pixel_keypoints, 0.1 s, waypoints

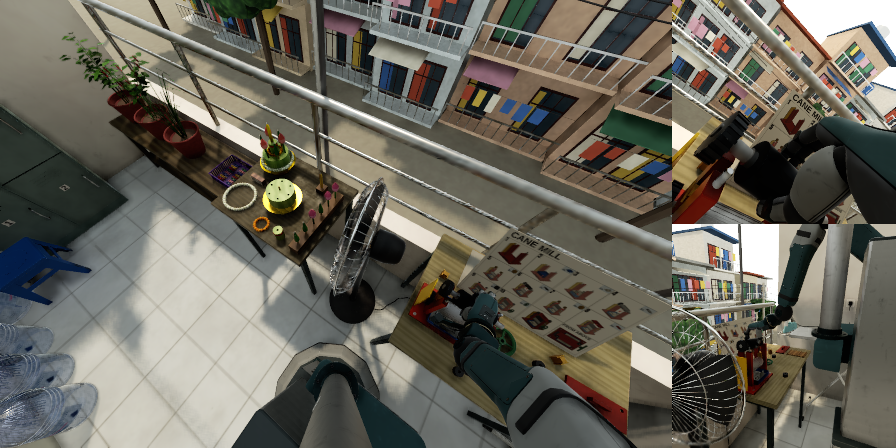R 394 236 664, 21 28 94, 70 -71 5, 45, tips 15 17 124, 22 76 125, 4 79 126. Base. Head 125 61. Camera 895, 0 -48 -87

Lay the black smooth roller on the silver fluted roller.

R647625514626629513637611511t502538487i499476493m500484496 B500500500 E500500
